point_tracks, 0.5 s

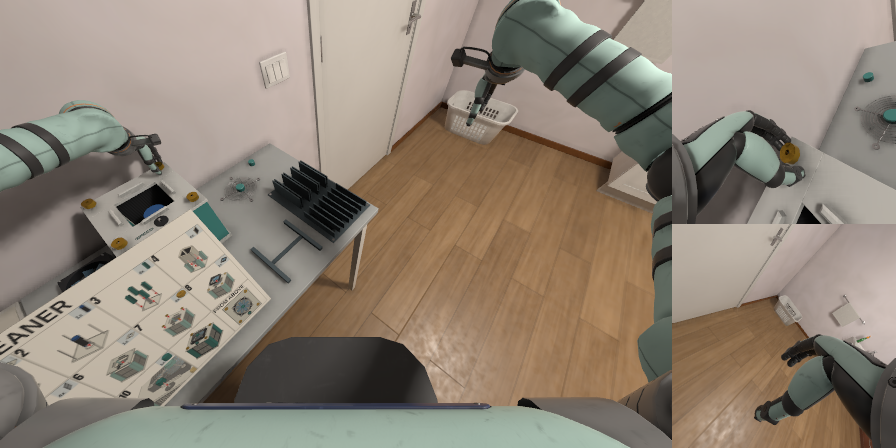R 322 -258 538, 0 60 80, 54 -67 50, 69, tips 12 -2 104, 18 80 105, 3 80 105. L -490 -159 636, 0 57 82, 45 73 -51, 34, tips 13 -16 104, 18 -62 105, 3 -63 105. Base. Head 0 52. Camera 621, 0 -57 -82
0: (503.9, 50.1, 0.442)
1: (468.7, 120.4, 0.516)
2: (477.9, 103.9, 0.561)
3: (0.012, -0.002, 0.104)
4: (0.018, 0.080, 0.105)
5: (0.003, 0.080, 0.105)
10: (123.5, 124.9, 0.538)
11: (157.0, 171.1, 0.623)
12: (156.0, 159.2, 0.650)
13: (0.013, -0.016, 0.104)
14: (0.018, -0.062, 0.105)
15: (0.003, -0.063, 0.105)
base: (0.000, 0.000, 0.000)
head: (-0.001, 0.899)

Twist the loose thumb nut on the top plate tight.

0: (503.9, 50.0, 0.442)
1: (468.7, 120.4, 0.516)
2: (477.8, 103.9, 0.561)
10: (123.3, 124.3, 0.538)
11: (165.1, 165.7, 0.634)
12: (147.2, 163.4, 0.639)
head: (-0.001, 0.897)
